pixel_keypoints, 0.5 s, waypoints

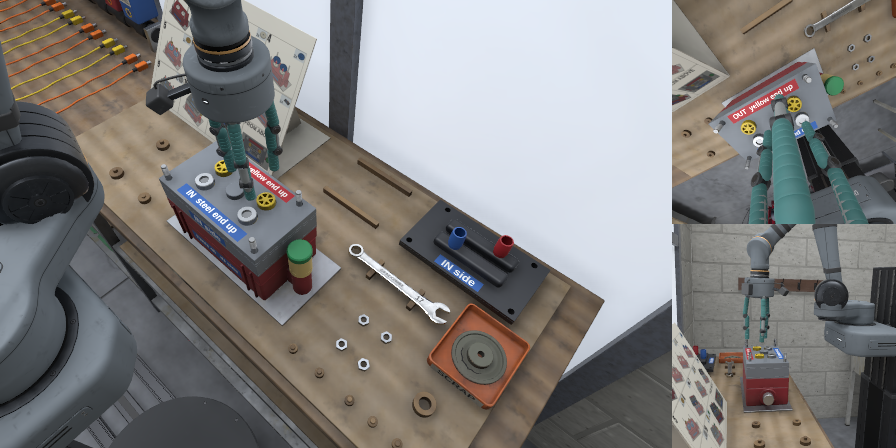R -129 -79 666, -1 58 81, 89 38 -26, 60. Base. Camera 1560, 2 -59 -81

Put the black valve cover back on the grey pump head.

R496346496479405519511472472 B500500500
